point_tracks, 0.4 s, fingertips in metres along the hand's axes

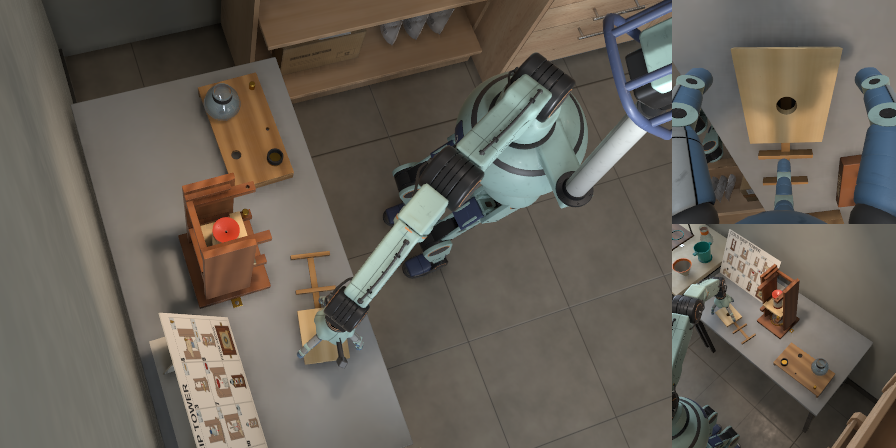R -20 259 1918, -17 33 93, -92 -39 -3, 142, tips 0 -81 146, 70 40 147, -70 40 147. Base. Camera 1945, 14 -32 -94
0: (335.2, 321.4, 1.806)
1: (358.0, 345.1, 1.920)
2: (295.2, 319.0, 1.915)
3 thumb: (0.000, -0.081, 0.146)
4 index: (0.070, 0.040, 0.147)
5 middle: (-0.070, 0.040, 0.147)
base: (0.000, 0.000, 0.000)

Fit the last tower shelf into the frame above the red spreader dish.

0: (331.5, 323.4, 1.840)
1: (354.0, 346.6, 1.954)
2: (292.4, 321.1, 1.949)
